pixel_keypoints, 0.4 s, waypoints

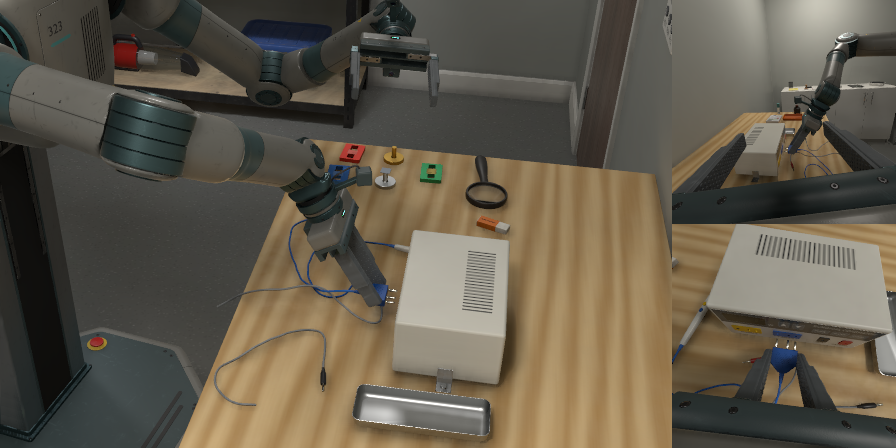R 64 107 1551, 48 77 42, -18 56 -81, 41. L 104 -230 1662, -4 67 -75, -100 -9 -3, 128. Camera 1824, 2 -82 -57

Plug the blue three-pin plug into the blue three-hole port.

R506513500542582498538609503 L556251500516299500598311500
